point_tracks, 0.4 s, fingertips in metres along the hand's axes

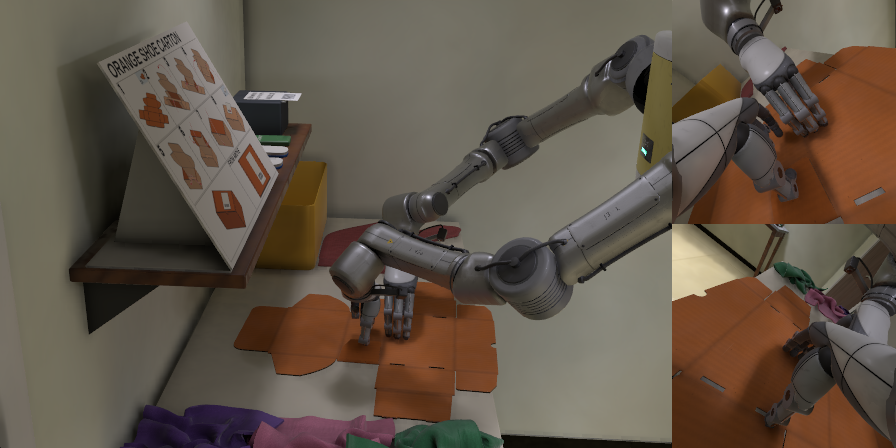R 143 203 1698, -3 94 33, -13 33 -94, 98, tips 9 -6 134, 25 109 135, 6 108 135, -11 109 131. L 67 219 1634, 0 89 45, -14 45 -88, 37, tips 13 -14 125, 16 -87 127, 7 -47 80, -10 -44 71. Base. Camera 803, 1 -94 -35
0: (405.7, 266.7, 1.658)
1: (404.1, 307.3, 1.753)
2: (401.0, 332.0, 1.642)
3 thumb: (0.009, -0.006, 0.134)
4 index: (0.025, 0.109, 0.135)
5 middle: (0.006, 0.108, 0.135)
6 ring: (-0.011, 0.109, 0.131)
10: (369.0, 279.8, 1.580)
11: (366.6, 338.7, 1.609)
12: (369.6, 322.9, 1.659)
13 thumb: (0.013, -0.014, 0.125)
14 index: (0.016, -0.087, 0.127)
15 middle: (0.007, -0.047, 0.080)
16 ring: (-0.010, -0.044, 0.071)
base: (0.000, 0.000, 0.000)

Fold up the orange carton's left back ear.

0: (405.8, 273.7, 1.663)
1: (405.2, 312.5, 1.762)
2: (401.9, 339.3, 1.648)
3 thumb: (0.009, -0.005, 0.134)
4 index: (0.025, 0.109, 0.136)
5 middle: (0.004, 0.119, 0.135)
6 ring: (-0.011, 0.110, 0.131)
10: (367.6, 267.1, 1.561)
11: (365.3, 327.2, 1.589)
12: (368.5, 311.1, 1.641)
13 thumb: (0.013, -0.013, 0.128)
14 index: (0.016, -0.089, 0.129)
16 ring: (-0.010, -0.043, 0.071)
